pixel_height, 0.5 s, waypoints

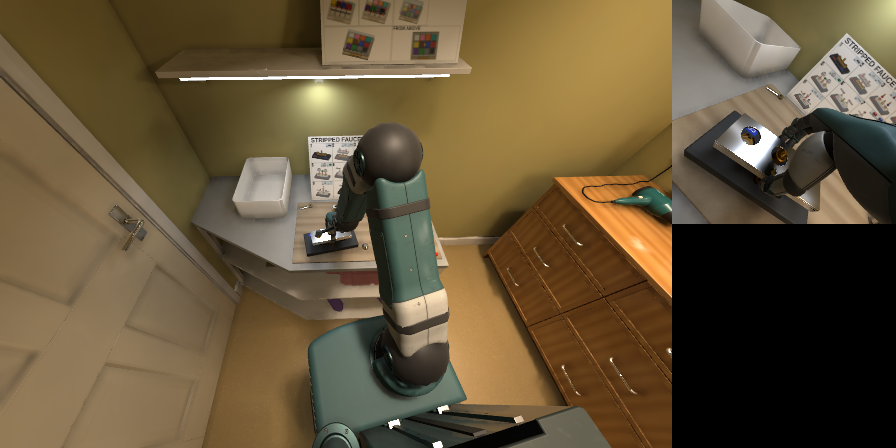R -19 733 535, -7 100 -4, -20 2 98, 55, tips 16 10 125, 24 80 125, 7 81 125. Base. Head -12 52. Camera 821, 0 78 62, 100 0 0

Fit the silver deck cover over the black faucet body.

R331235068500501501485t500508500i500497500m500495499
